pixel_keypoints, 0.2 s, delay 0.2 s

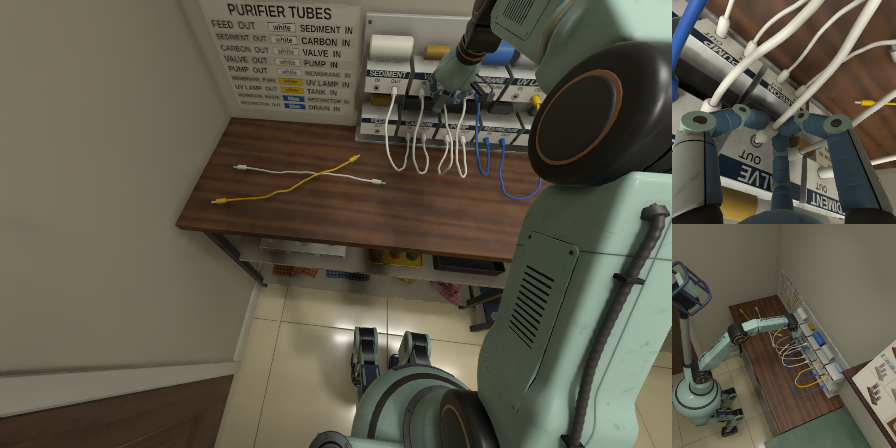R 270 -322 617, -2 18 98, -100 6 -3, 8, tips 0 -25 132, 5 -2 131, -5 -2 131. Base. Head 6 60. Camera 565, 0 -50 -87

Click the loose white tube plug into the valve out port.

R621262513605318511591319510t500512494i478492478m523492479 B500500500 E500500
